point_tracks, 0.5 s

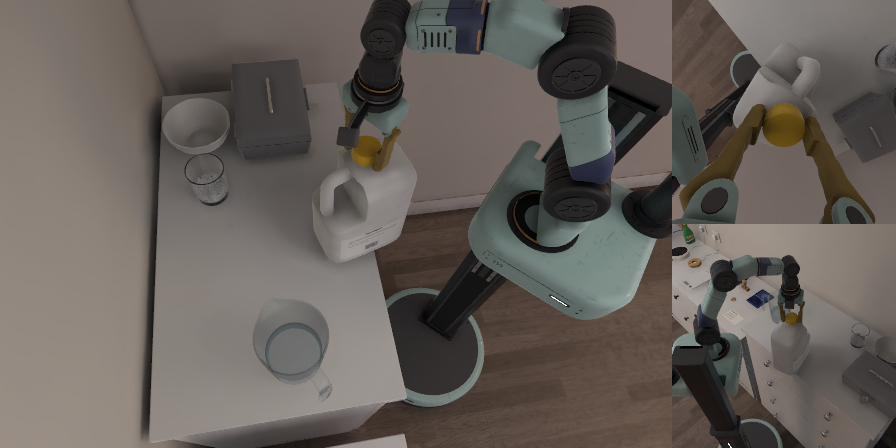R 49 -118 694, -4 48 88, -73 -61 30, 45. Camera 832, 4 -49 -87
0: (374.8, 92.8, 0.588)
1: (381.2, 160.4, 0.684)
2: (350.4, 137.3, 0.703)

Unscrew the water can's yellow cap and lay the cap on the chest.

0: (367.9, 108.1, 0.570)
1: (367.3, 177.3, 0.663)
2: (353.3, 149.8, 0.687)
